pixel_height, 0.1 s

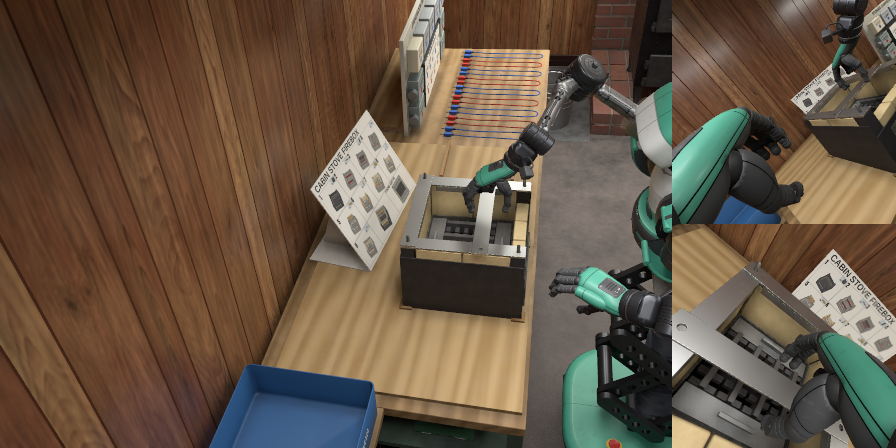R 264 1105 1365, 1 100 -1, -97 2 24, 67, tips 15 8 124, 23 91 125, 6 90 125, -10 40 66, -21 39 60. L 357 1022 961, -38 82 44, 53 58 -62, 42, tips 15 -18 125, 22 -75 126, 4 -75 125, -13 -76 122, -28 -77 109. Base. Camera 1360, -7 63 77, 99 11 0

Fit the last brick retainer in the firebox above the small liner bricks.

R488208250500500498497t500499500i500496500m501497500r500500500l500500500 L572296337t500500500i500500500m500500500r500500500l500500500 B500500500
